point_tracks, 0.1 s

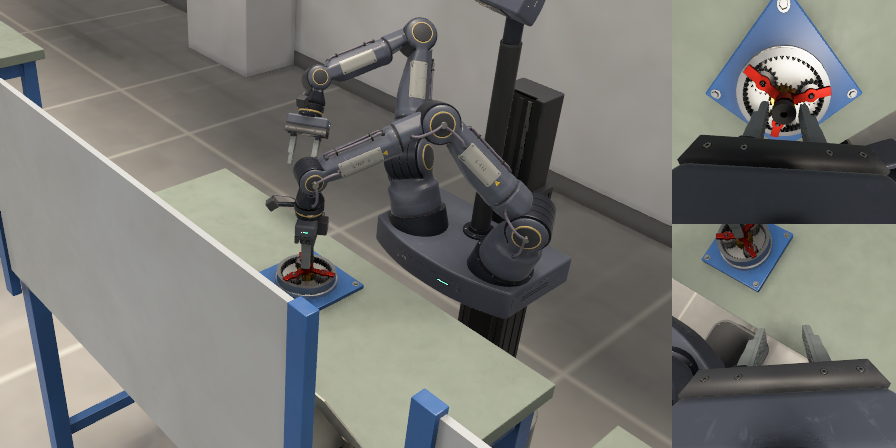R -91 -163 2187, -18 98 -4, -97 -17 16, 48. L -68 80 1984, -5 85 53, 14 -52 84, 40. Base. Camera 1208, 5 -84 -53
0: (308.6, 116.2, 2.192)
1: (313.0, 162.9, 2.181)
2: (288.0, 158.8, 2.193)
10: (307.9, 213.8, 1.920)
11: (308.6, 249.7, 2.009)
12: (304.3, 263.7, 1.959)
base: (0.000, 0.000, 0.000)

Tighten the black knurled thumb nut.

0: (308.6, 116.3, 2.192)
1: (313.0, 162.9, 2.181)
2: (288.0, 158.9, 2.192)
10: (307.7, 213.8, 1.920)
11: (306.5, 254.2, 1.992)
12: (306.2, 259.0, 1.975)
